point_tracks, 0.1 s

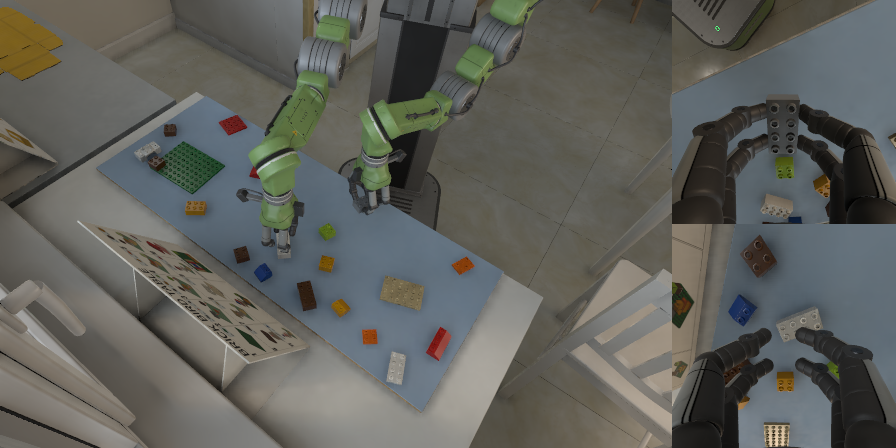R -124 30 986, -5 59 81, 23 -78 58, 23, tips 19 -20 147, 18 20 147, -18 20 147, -18 -20 146. L 78 -59 1085, -5 58 81, 50 72 -49, 25, tips 19 19 146, 18 -22 146, -18 -21 146, -18 20 146. Base. Camera 919, 6 -58 -81
0: (278.0, 203.3, 0.889)
1: (278.0, 243.6, 0.973)
2: (283.7, 228.5, 0.999)
3: (0.019, -0.020, 0.147)
4: (0.018, 0.020, 0.147)
5: (-0.018, 0.020, 0.147)
6: (-0.018, -0.020, 0.146)
10: (371.6, 166.9, 0.988)
11: (370.5, 205.9, 1.074)
12: (361.1, 193.7, 1.096)
13: (0.019, 0.019, 0.146)
14: (0.018, -0.022, 0.146)
15: (-0.018, -0.021, 0.146)
16: (-0.018, 0.020, 0.146)
base: (0.000, 0.000, 0.000)

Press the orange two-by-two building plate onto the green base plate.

0: (277.9, 203.1, 0.889)
1: (277.9, 243.4, 0.973)
2: (283.6, 228.2, 0.999)
6: (-0.018, -0.020, 0.147)
10: (371.4, 166.7, 0.988)
11: (368.8, 203.7, 1.078)
12: (362.5, 195.5, 1.093)
13: (0.018, -0.013, 0.129)
14: (0.018, 0.023, 0.120)
15: (-0.018, 0.023, 0.120)
16: (-0.018, -0.022, 0.121)
base: (0.001, 0.001, 0.004)
